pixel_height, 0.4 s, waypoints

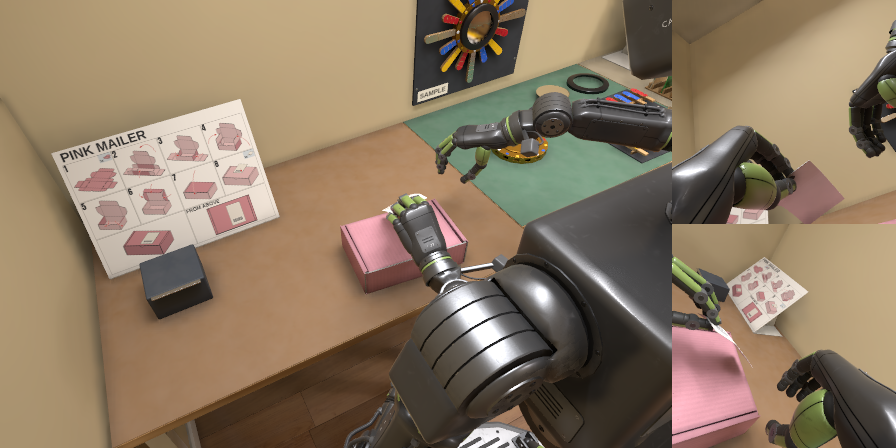R 209 627 781, -32 95 4, -87 -31 39, 36, tips 15 21 124, 21 72 125, 4 73 125, -12 73 122, -27 75 109. L 100 616 668, -22 36 91, 26 92 -30, 0, tips 15 -42 124, 21 -54 125, 4 -53 126, -13 -48 121, -27 -50 110. Base. Camera 786, -5 70 71, 100 8 0

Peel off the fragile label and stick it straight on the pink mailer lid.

R463172162495465457501t499500500i501501499 L407204173476501509500t497489496i499505498m500503498r500500500l500500500 B500500500
